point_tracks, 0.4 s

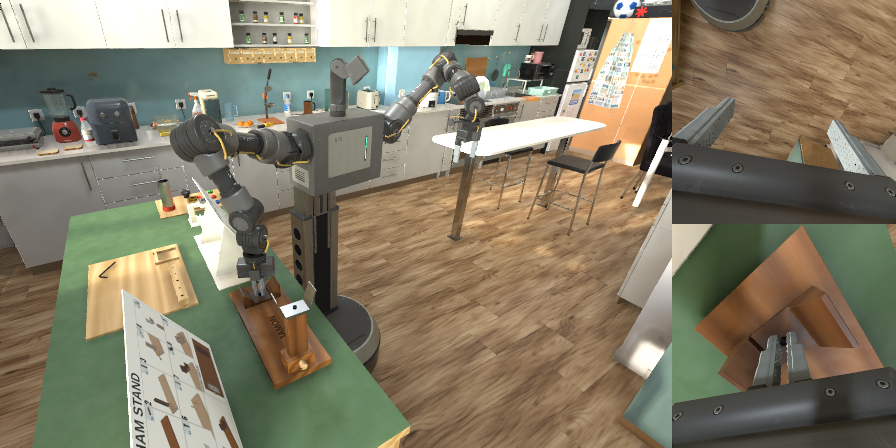R -246 217 1118, 0 88 48, 100 -4 8, 9. L 543 -284 1466, -1 88 48, 78 -29 55, 110. Base. Camera 1638, 1 -88 -48
0: (254.6, 259.5, 1.061)
1: (254.1, 290.6, 1.117)
2: (263.2, 290.1, 1.119)
10: (469.1, 127.3, 1.409)
11: (472.2, 153.2, 1.502)
12: (454.4, 158.8, 1.431)
base: (0.000, 0.000, 0.000)

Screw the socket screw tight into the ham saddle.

0: (254.6, 259.5, 1.060)
1: (251.7, 290.7, 1.116)
2: (265.6, 289.9, 1.120)
10: (469.1, 127.2, 1.409)
11: (472.2, 153.1, 1.502)
12: (454.4, 158.8, 1.430)
